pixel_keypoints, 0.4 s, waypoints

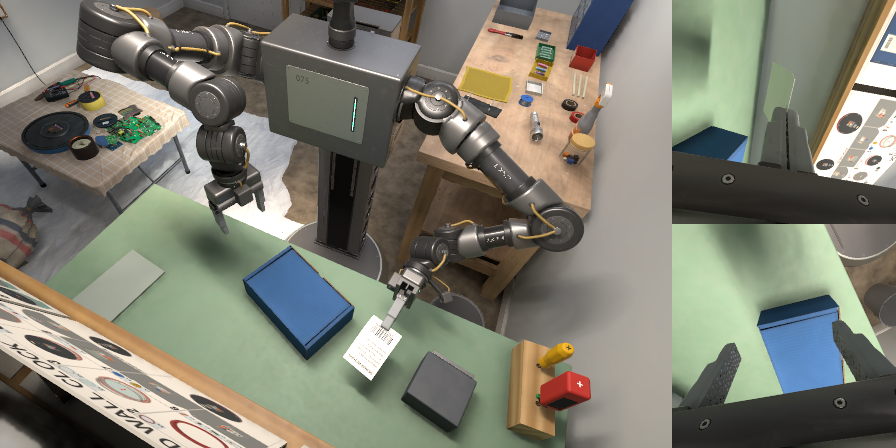R -215 -17 867, 0 65 76, 73 -52 44, 90. L 111 220 821, -55 74 -38, -5 -49 -87, 0. Base. Camera 922, 5 -61 -79

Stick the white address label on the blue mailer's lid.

R396430500 L522541549492595555492600554
